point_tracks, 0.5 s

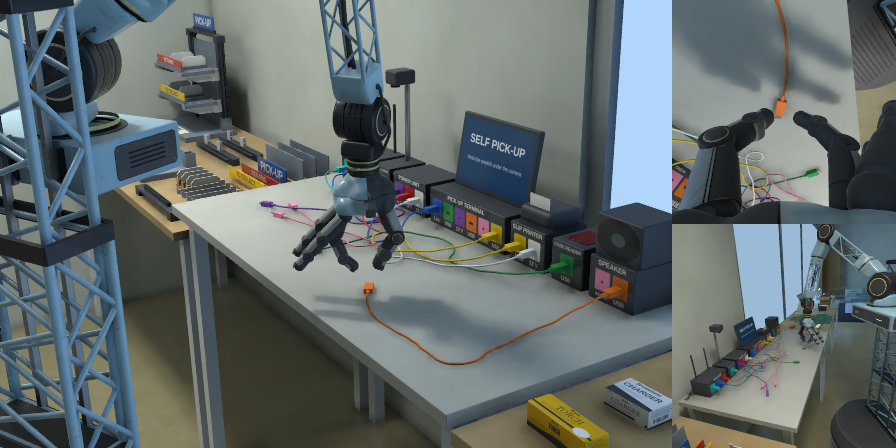R 55 67 1713, 3 92 39, -100 5 -4, 25, tips 0 -26 176, 30 124 157, 0 23 178, -30 124 157. Base. Camera 705, -4 -94 -33
0: (362.9, 199.5, 1.666)
1: (376.3, 258.0, 1.714)
2: (352.3, 259.3, 1.712)
3: (0.000, -0.026, 0.176)
4: (0.030, 0.124, 0.157)
5: (0.000, 0.023, 0.178)
6: (-0.030, 0.124, 0.157)
base: (0.000, 0.000, 0.000)

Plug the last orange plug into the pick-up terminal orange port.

0: (365.3, 219.0, 1.683)
1: (378.5, 276.4, 1.730)
2: (354.8, 277.6, 1.729)
4: (0.030, 0.124, 0.158)
